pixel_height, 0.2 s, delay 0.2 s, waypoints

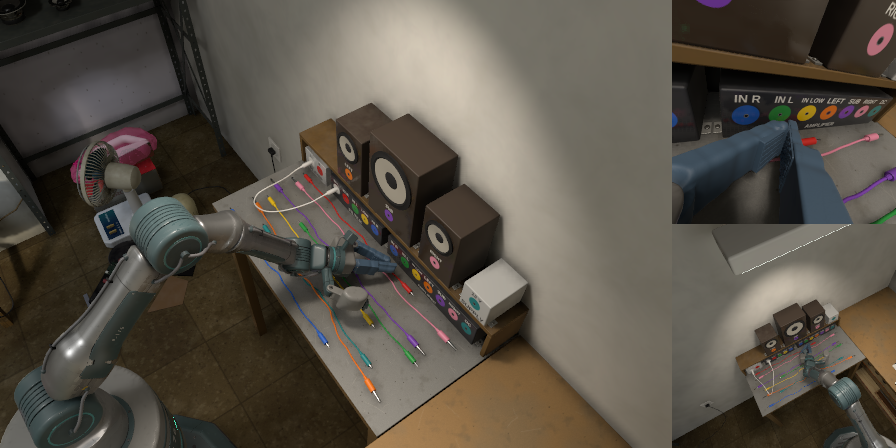R 101 1120 756, 92 37 12, 13 0 -99, 0. Base. Camera 1167, -2 78 62, 100 3 0

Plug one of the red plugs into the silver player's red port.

R399273022500501500500 B500500500
